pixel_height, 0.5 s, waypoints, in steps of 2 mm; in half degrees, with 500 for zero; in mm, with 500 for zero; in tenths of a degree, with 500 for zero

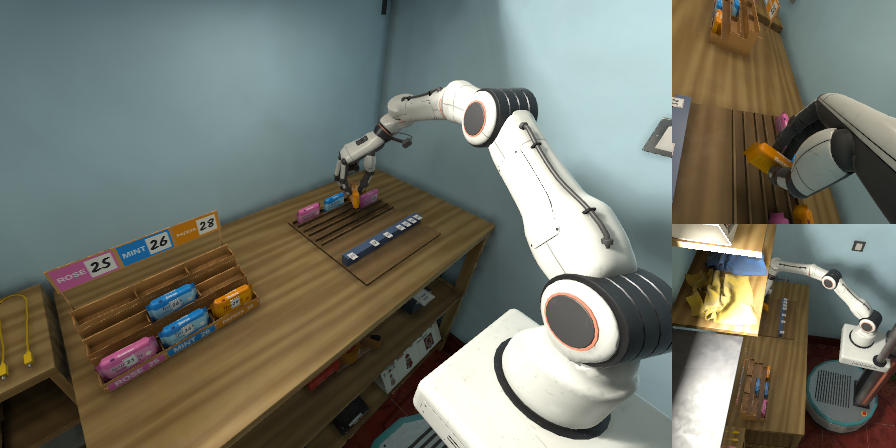R 79 524 931, -2 100 3, -99 -2 -15, 17, tips 22 44 177, 33 83 178, 9 83 178, -14 58 81, -31 59 73. Base. Camera 1493, 2 59 81, 100 -4 0

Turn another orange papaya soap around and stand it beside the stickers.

R360198480506388480486t501511497i499495498m500495498r500502498l501500500 B500500500
